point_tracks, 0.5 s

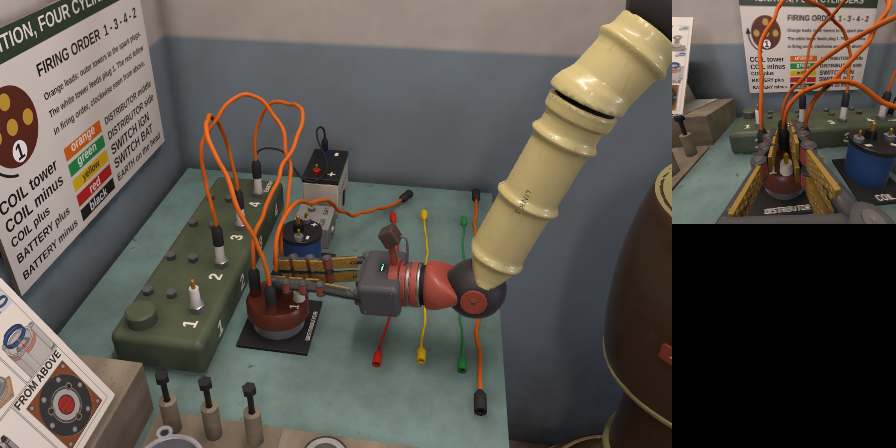R -76 78 917, -96 -3 27, 25 -56 79, 18. Base. Camera 1471, 0 -83 -55
0: (362.4, 280.3, 0.884)
1: (279.7, 283.7, 0.901)
2: (287.7, 267.7, 0.932)
base: (0.000, 0.000, 0.000)

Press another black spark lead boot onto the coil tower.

0: (366.2, 280.6, 0.883)
1: (283.0, 285.1, 0.899)
2: (291.7, 267.4, 0.933)
